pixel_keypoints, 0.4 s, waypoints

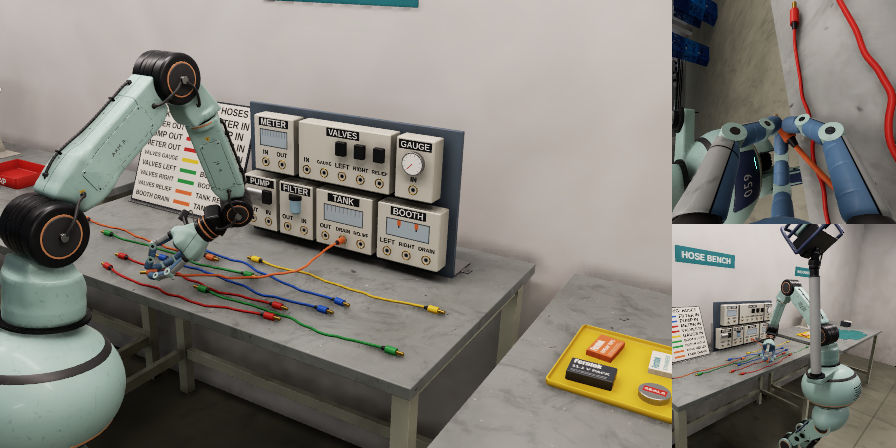R -426 104 1700, -80 57 19, 60 74 29, 9, tips 0 -11 147, 8 2 143, -18 6 147. Base. Camera 748, 1 -94 -35

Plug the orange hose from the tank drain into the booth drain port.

R364505500330561497337567498t500501500i483499490m516496493 B500500500
